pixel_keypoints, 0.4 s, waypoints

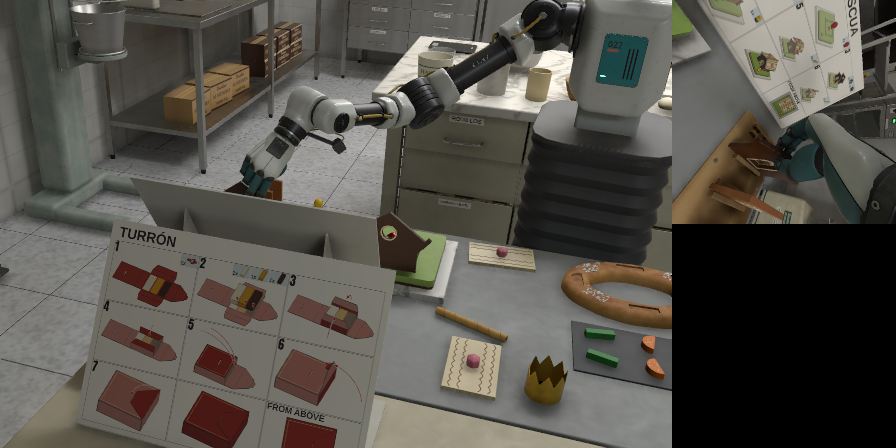R -172 -57 1438, -49 70 51, -28 43 -86, 3, tips 15 38 124, 24 56 125, 6 56 125, -10 40 59, -21 40 53. Base. Camera 730, 5 -89 -46

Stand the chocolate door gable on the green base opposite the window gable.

R455366484431430483427434486t502520492i498491496m499490495r500501498l500501498 B500500500
